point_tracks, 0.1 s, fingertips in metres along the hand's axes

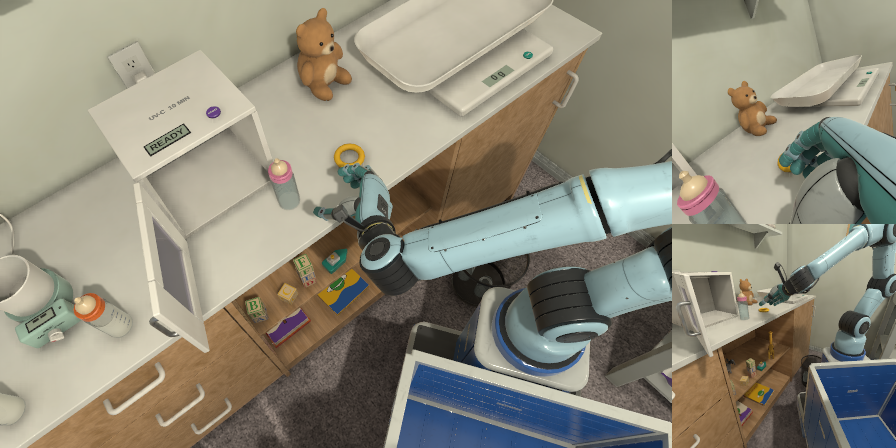R -4 -64 906, -62 -9 78, 52 -78 33, 80, tips 18 7 148, 25 104 149, 5 104 149, -15 105 145, -33 108 129. Camera 1720, -7 -49 -87
0: (373.7, 193.7, 0.813)
1: (319.9, 210.6, 0.890)
2: (345.6, 173.2, 0.923)
3 thumb: (0.018, 0.007, 0.148)
4 index: (0.025, 0.104, 0.149)
5 middle: (0.005, 0.104, 0.149)
6 ring: (-0.015, 0.105, 0.145)
7 little: (-0.033, 0.108, 0.129)

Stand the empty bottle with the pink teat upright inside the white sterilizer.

0: (350.3, 192.0, 0.817)
1: (295.8, 205.3, 0.889)
2: (324.6, 170.3, 0.925)
4 index: (0.025, 0.105, 0.149)
6 ring: (-0.015, 0.105, 0.144)
